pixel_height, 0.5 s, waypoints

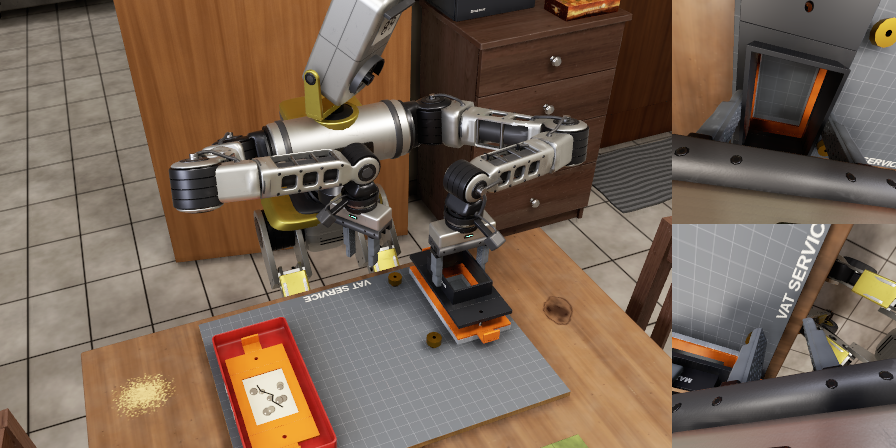R 9 876 1067, 0 100 0, -81 0 59, 42. L 191 884 1011, 0 100 0, -95 0 -32, 79. Base. Camera 968, -3 60 80, 100 5 0

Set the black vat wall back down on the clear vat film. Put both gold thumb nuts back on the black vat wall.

R361253092500500500500 L457276071499500500490 B500500500
